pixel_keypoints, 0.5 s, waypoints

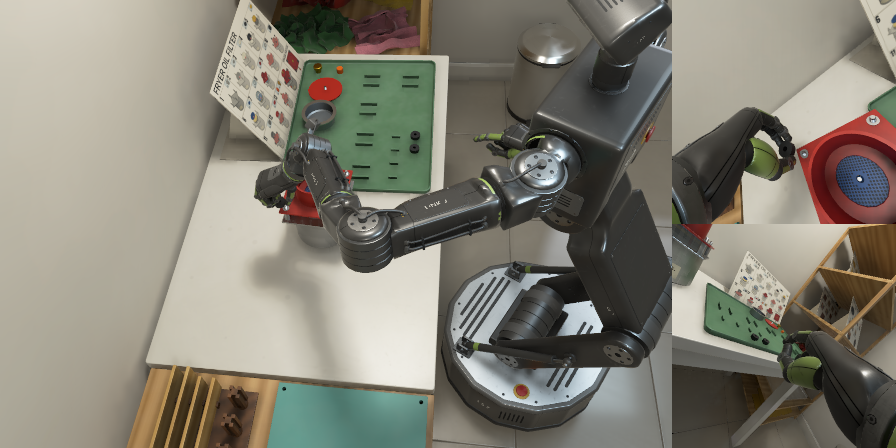R 420 -187 1624, -37 21 91, -71 -70 -13, 0, tips 33 78 94, 29 110 121, 6 40 64, -10 38 58, -22 38 55. L -131 -55 1441, 10 57 81, 99 6 -16, 20, tips 15 -30 124, 24 -65 125, 6 -66 125, -10 -43 56, -22 -41 51. Base. Camera 2087, -9 -57 -82

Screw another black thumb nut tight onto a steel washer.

R686370500t501500500i500500500m500499500r500500501l500500500 L435413501450463502439463500t501487497i499506499m500506498r500500500l500500500 B500500500
